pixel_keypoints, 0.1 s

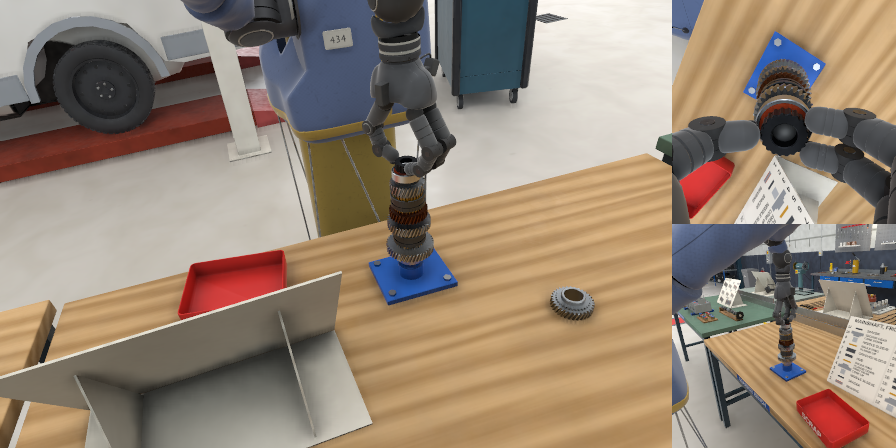R 116 -98 765, 13 81 58, 65 36 -66, 32, tips 0 -30 159, 15 25 160, -15 24 160. Base. Camera 631, -13 -80 -58

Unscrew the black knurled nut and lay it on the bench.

R565308500560408491576415510t500509497i500494498m500494497 B500500500
